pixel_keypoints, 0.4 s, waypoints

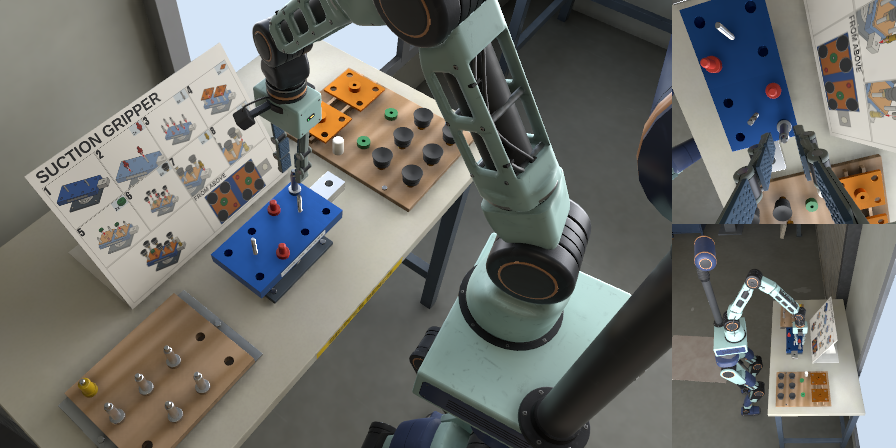R -78 -105 1092, -1 58 82, -78 -52 35, 28. Base. Camera 1794, 0 -57 -82

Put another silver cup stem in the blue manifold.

R430338428447424434426404435 B500500500
